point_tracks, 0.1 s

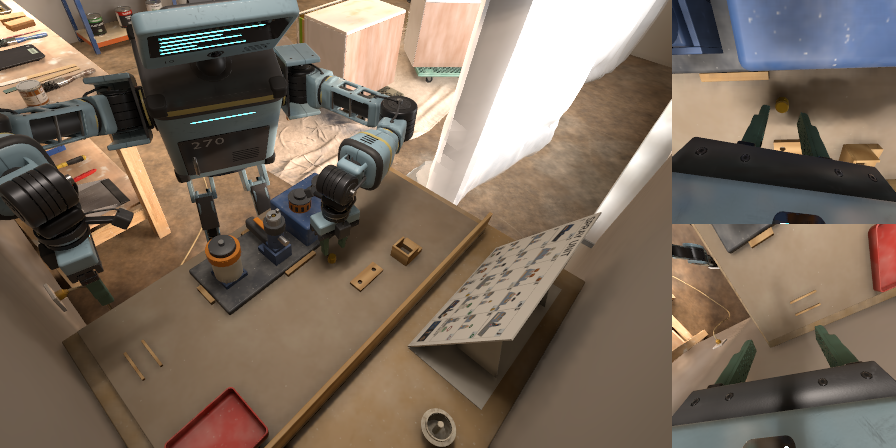R -429 100 694, -5 68 73, 56 63 -54, 83. L -6 57 980, -5 68 73, 85 -36 39, 40. Base. Camera 835, 5 -67 -74
0: (67.8, 235.1, 0.606)
1: (92.1, 259.2, 0.722)
2: (105.2, 299.4, 0.666)
10: (334.6, 212.5, 0.892)
11: (342.3, 240.8, 0.992)
12: (322.4, 249.8, 0.969)
base: (0.000, 0.000, 0.000)

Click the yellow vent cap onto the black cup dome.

0: (67.8, 235.4, 0.606)
1: (92.0, 259.2, 0.722)
2: (105.3, 299.5, 0.666)
10: (334.4, 213.5, 0.894)
11: (342.2, 241.7, 0.994)
12: (322.3, 250.7, 0.970)
